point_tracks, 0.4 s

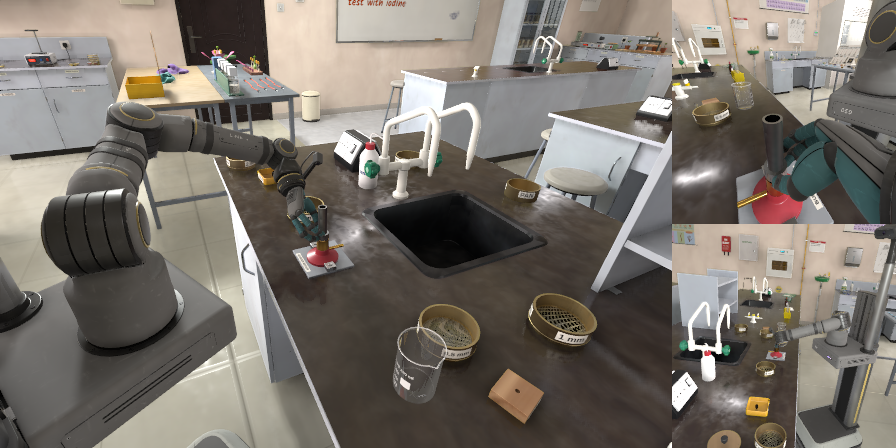R -34 17 794, 66 73 18, -32 49 -81, 15, tips 5 26 102, 21 52 104, 3 55 105. Camera 503, 2 -85 -52
0: (283.1, 190.3, 0.773)
1: (322.4, 226.6, 0.808)
2: (316.8, 234.5, 0.780)
3: (0.005, 0.026, 0.102)
4: (0.021, 0.052, 0.104)
5: (0.003, 0.055, 0.105)

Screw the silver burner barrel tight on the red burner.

0: (284.1, 191.4, 0.774)
1: (321.9, 229.7, 0.802)
2: (318.5, 234.2, 0.786)
3: (0.014, 0.039, 0.099)
4: (0.020, 0.046, 0.102)
5: (0.004, 0.048, 0.102)
